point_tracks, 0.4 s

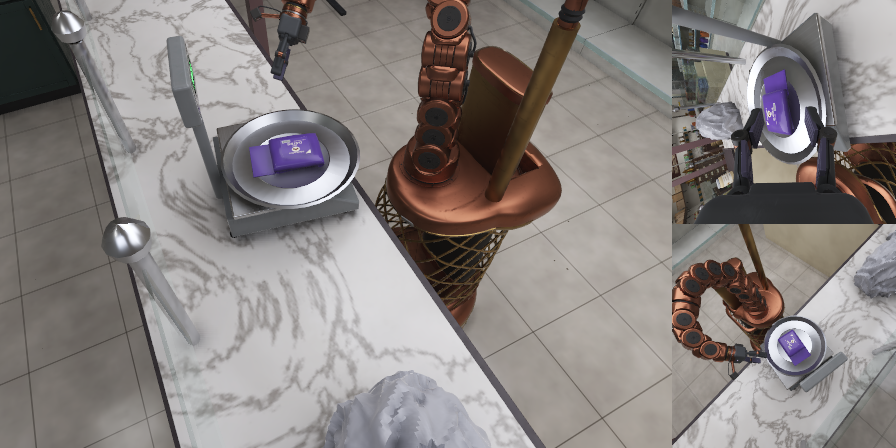R -148 -386 1158, -29 95 10, -4 -12 99, 53. Camera 1891, 0 -59 -80
0: (290.3, 24.4, 1.145)
1: (275.6, 68.2, 1.121)
2: (278.2, 74.3, 1.194)

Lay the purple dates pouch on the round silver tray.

done
